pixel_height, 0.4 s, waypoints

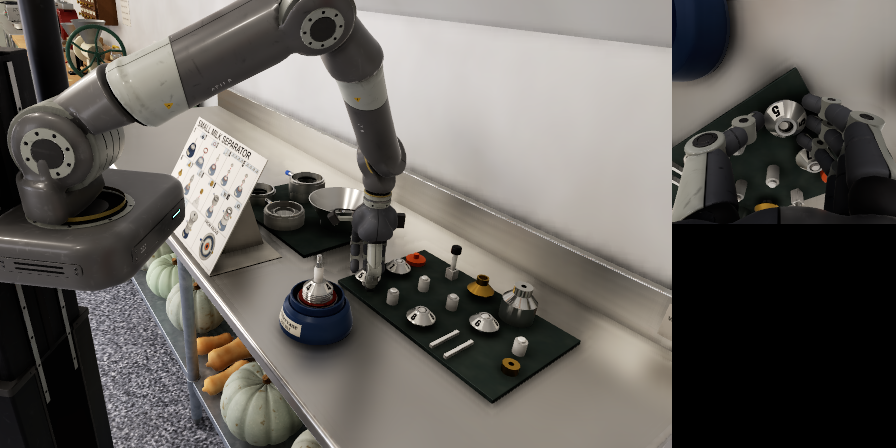R 113 579 951, 0 100 2, -3 -2 100, 54, tips 0 -38 176, 30 32 177, 0 39 178, -30 31 177. Base. Camera 620, 3 44 90, 100 -6 0

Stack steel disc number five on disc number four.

R360252110500501500485t500508499i500498500m500491499r500498500 B500500500
